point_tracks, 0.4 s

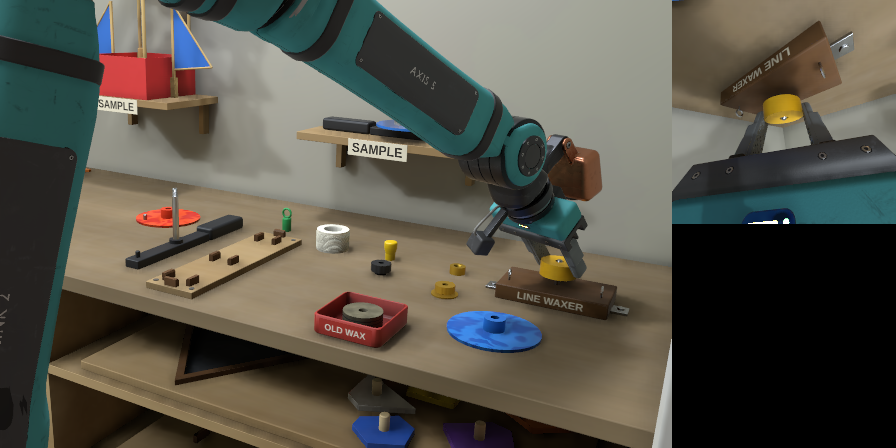R 309 52 999, 50 63 60, -61 -24 75, 48. Camera 370, 4 -96 -28
0: (529.6, 204.5, 0.927)
1: (580.0, 267.4, 0.973)
2: (538.3, 253.7, 1.024)

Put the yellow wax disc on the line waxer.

0: (528.8, 212.1, 0.929)
1: (576.6, 273.5, 0.978)
2: (539.9, 261.1, 1.024)
